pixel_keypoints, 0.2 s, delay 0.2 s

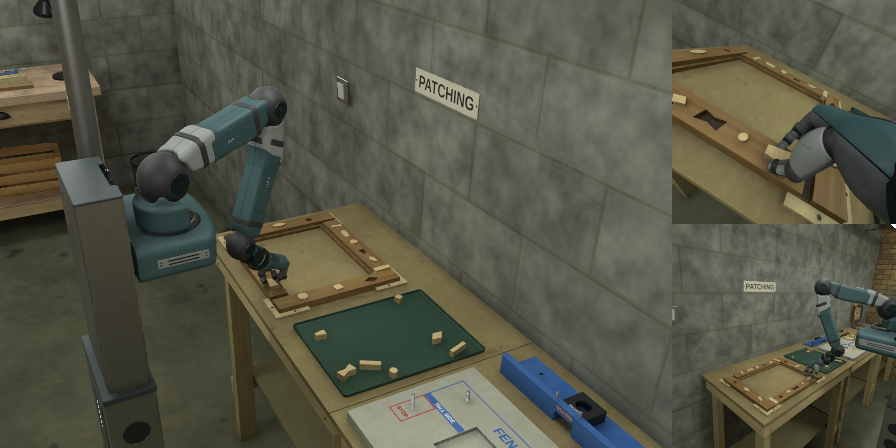R -182 164 1950, -16 70 70, 88 -22 42, 9, tips 16 30 124, 15 64 126, 7 44 68. Base. Camera 1073, 0 -89 -46

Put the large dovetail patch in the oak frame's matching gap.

R439542500429587499442581501t500491500i500509500m500500502 B500500500
